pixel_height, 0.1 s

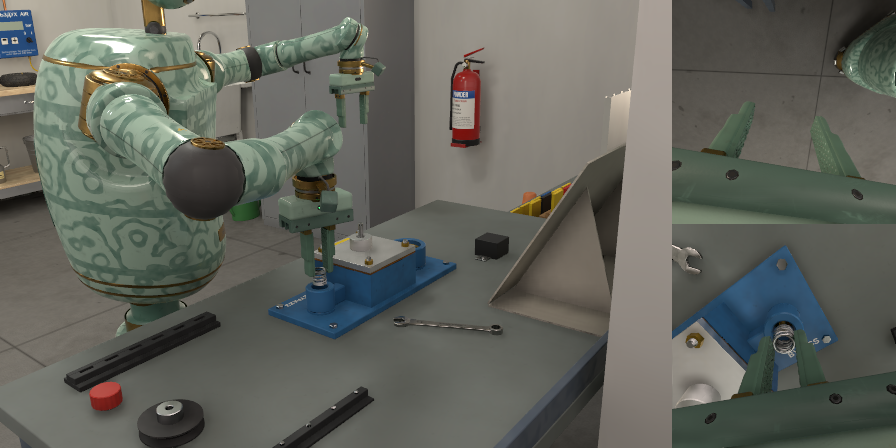R -45 401 1017, 0 100 0, -87 0 -49, 22. L 32 278 1707, 0 100 0, -78 0 -62, 60. Base. Camera 491, -1 31 95, 100 4 0

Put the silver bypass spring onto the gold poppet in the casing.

R318272077500500500492 L352120212 B500500500
